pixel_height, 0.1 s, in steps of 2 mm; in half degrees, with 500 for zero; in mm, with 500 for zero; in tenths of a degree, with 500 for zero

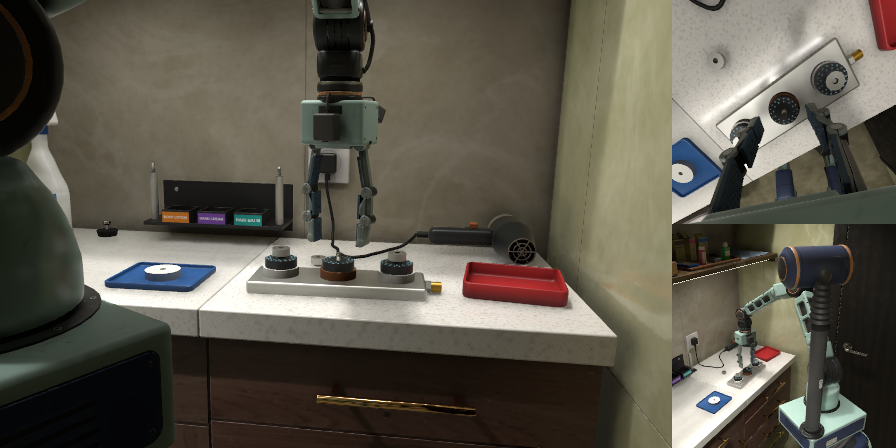R 6 158 782, 1 100 0, 90 -1 -43, 64. Base. Camera 1107, 0 19 98, 100 -2 0

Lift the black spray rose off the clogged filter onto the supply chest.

R338240466500500500500
